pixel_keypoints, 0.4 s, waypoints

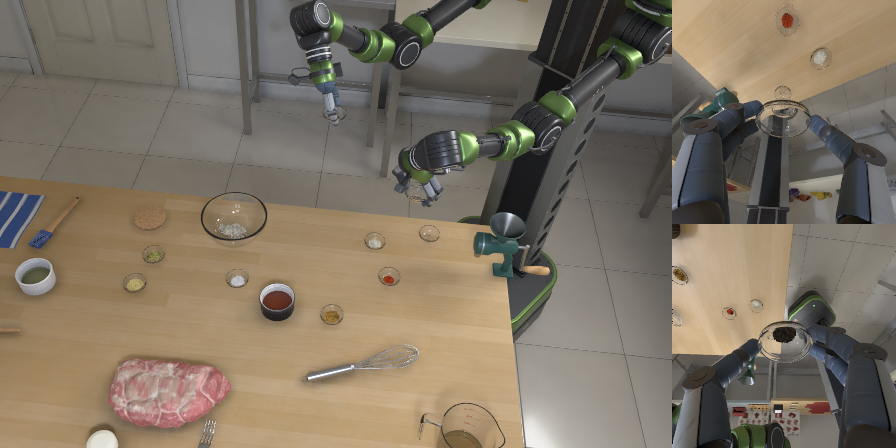R -6 -281 1655, 21 64 74, -8 -74 67, 51, tips 0 -34 145, 12 34 147, -12 35 147. L 197 -77 1619, 11 51 85, -77 -50 40, 51, tips 0 35 145, 12 -31 147, -12 -34 147. Base. Camera 1412, 5 -67 -74

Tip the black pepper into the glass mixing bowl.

R486273500497341503495321497t500509499i500492499m500492499 L579409500570443498588460502t500492499i500506499m500509499 B527440526
